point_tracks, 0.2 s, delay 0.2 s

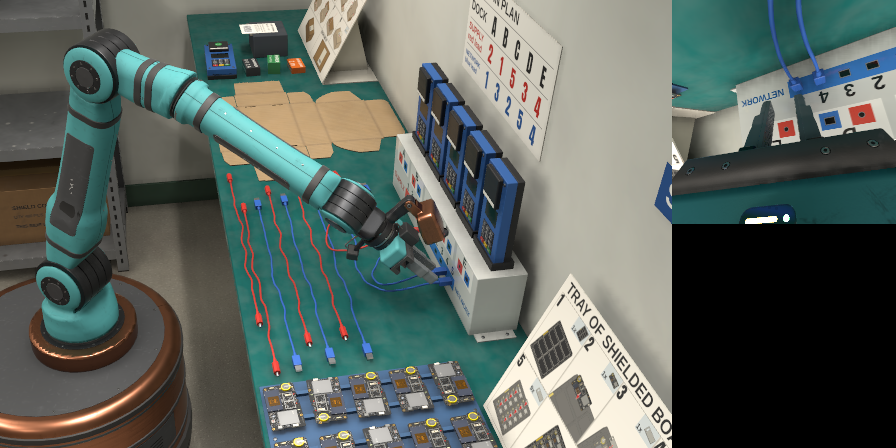R 184 93 1650, 72 56 40, -1 -58 82, 27. Base. Camera 1098, 3 -82 -57
0: (386.0, 236.4, 1.602)
1: (429.5, 277.7, 1.631)
2: (427.2, 263.0, 1.669)
base: (0.000, 0.000, 0.000)

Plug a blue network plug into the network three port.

0: (374.6, 231.5, 1.600)
1: (413.0, 282.0, 1.605)
2: (419.0, 268.1, 1.642)
